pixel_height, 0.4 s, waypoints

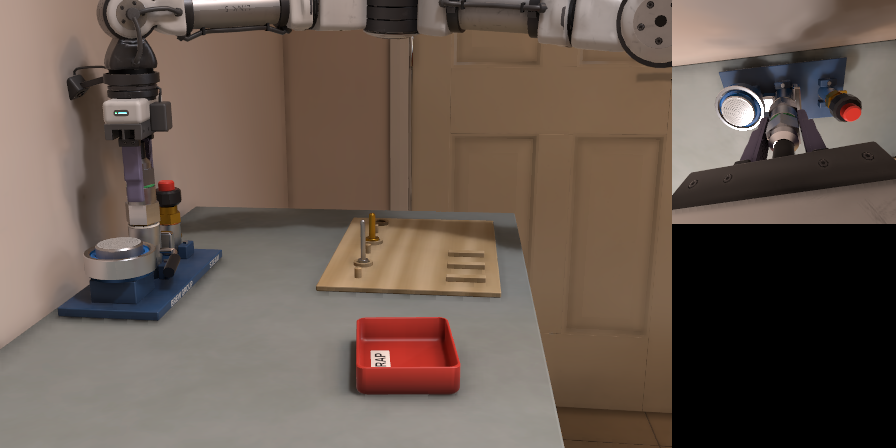R -262 225 1037, 0 100 0, 4 0 100, 38. Base. Camera 360, 0 26 97, 100 2 0

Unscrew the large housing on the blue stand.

R140188135500484500516 B500500500
